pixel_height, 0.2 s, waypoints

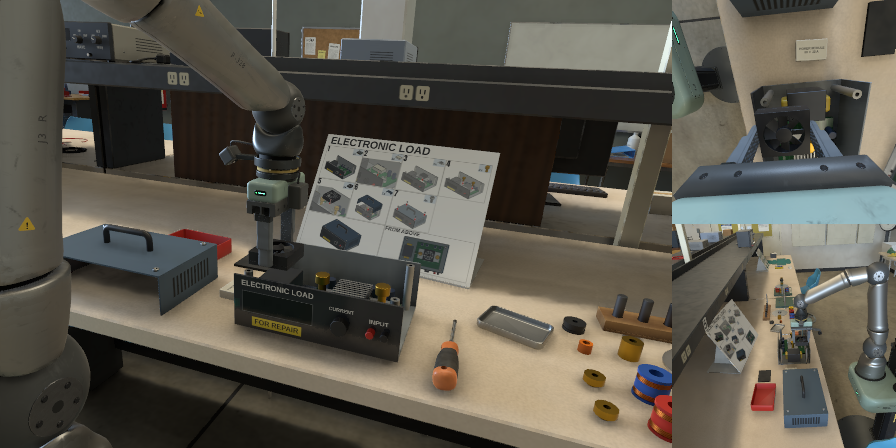R -81 260 664, 0 100 0, 31 0 95, 67. Base. Camera 388, 2 30 95, 100 -6 0

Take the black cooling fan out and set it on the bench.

R217249124500500501490 B501500500
